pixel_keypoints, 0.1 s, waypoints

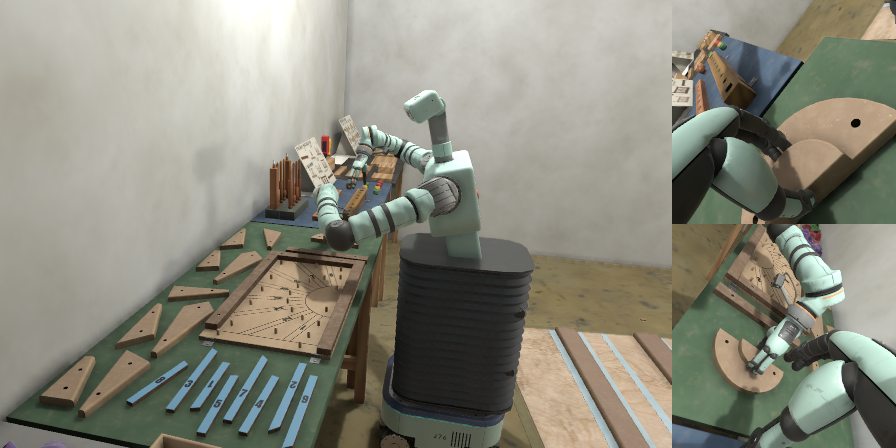R 89 -157 1849, -3 95 32, -54 25 -81, 81, tips 13 -10 103, 18 89 104, 3 90 105. L 1 43 1773, -4 95 32, -33 29 -90, 39, tips 13 -14 104, 18 -65 105, 4 -65 105. Base. Camera 638, 4 -95 -32

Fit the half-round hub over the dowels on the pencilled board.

R523394500528435500515442500t500500500i500500500m500500500 L501464497498513501501507493t502478496i499514498m500509498 B500499500
